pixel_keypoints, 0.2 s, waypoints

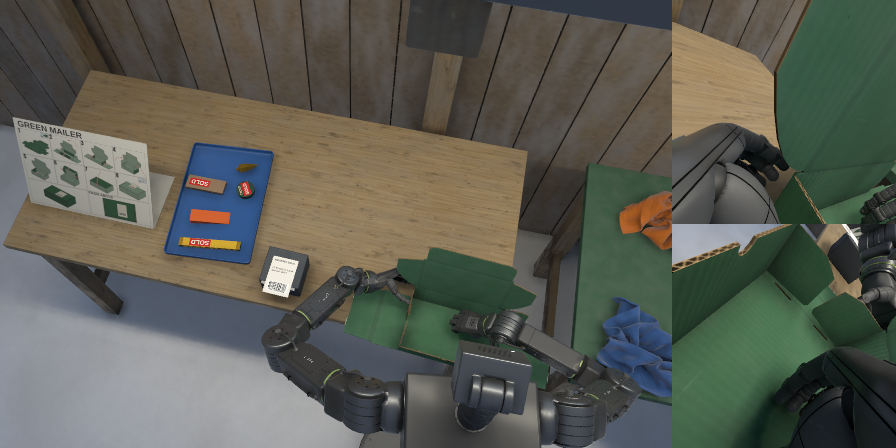R 370 309 1809, 15 35 93, -92 -29 26, 40, tips 13 13 105, 18 65 106, 3 66 105, -10 66 102, -23 67 92. L 218 191 1820, 80 60 7, -50 72 -47, 59, tips 13 -4 104, 18 -75 105, 3 -75 105, -11 -75 102, -23 -76 91. Base. Camera 2594, -2 -43 -90

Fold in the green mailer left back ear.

R629649505640668503617657505t500500500i502510501m500500500r500499500l500500499 L542561500569613500581581501t501500500i500500500m500500500r500500500l500499499 B500500500
